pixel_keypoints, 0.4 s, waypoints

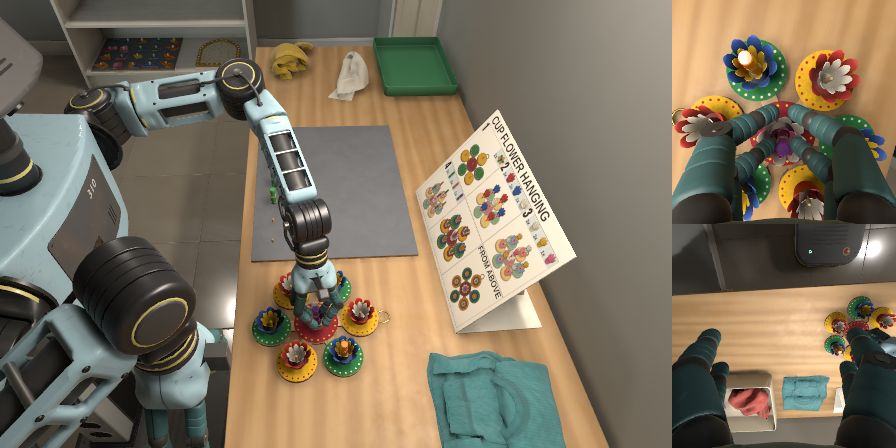R -157 195 509, -3 65 76, -2 -76 65, 112, tips 19 -66 131, 19 66 131, -19 66 131, -19 -66 131. L -37 183 907, 5 86 50, -96 18 -20, 7, tips 19 11 131, 19 -12 131, -19 -15 131, -19 14 131. Base. Camera 881, 3 -65 -76

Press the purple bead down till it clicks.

R334688500i500500500m500500500r500500500 L476562500470638498491632502t500510500i500491501m500495500r500506500 B500500500
